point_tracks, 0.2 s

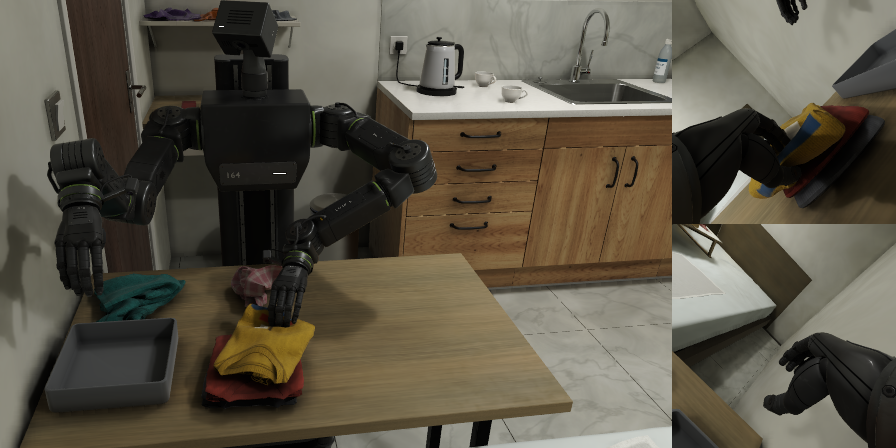R -363 88 900, 5 98 20, 30 18 -94, 44, tips 13 11 105, 18 68 105, 3 68 105, -10 69 102, -23 70 91. L -114 193 1162, -12 99 -12, 14 13 98, 30, tips 12 -18 104, 18 -60 105, 3 -61 105, -11 -61 102, -24 -62 92. Base. Camera 1489, 2 -91 -42
0: (85.2, 203.2, 0.876)
1: (97.3, 275.7, 0.930)
2: (94.0, 287.1, 0.870)
3: (0.013, 0.011, 0.105)
4: (0.018, 0.068, 0.105)
5: (0.003, 0.068, 0.105)
6: (-0.010, 0.069, 0.102)
7: (-0.023, 0.070, 0.091)
10: (285.0, 260.5, 1.176)
11: (279.9, 321.1, 1.186)
12: (273.9, 321.8, 1.137)
13: (0.012, -0.018, 0.104)
14: (0.018, -0.060, 0.105)
15: (0.003, -0.061, 0.105)
16: (-0.011, -0.061, 0.102)
17: (-0.024, -0.062, 0.092)
base: (0.000, 0.000, 0.000)

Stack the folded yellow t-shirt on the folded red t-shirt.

4: (0.017, 0.067, 0.105)
5: (0.003, 0.067, 0.105)
10: (285.0, 260.7, 1.172)
11: (280.1, 321.5, 1.185)
12: (273.6, 322.3, 1.132)
13: (0.012, -0.016, 0.104)
14: (0.018, -0.062, 0.105)
15: (0.003, -0.062, 0.105)
16: (-0.011, -0.063, 0.102)
17: (-0.023, -0.064, 0.092)
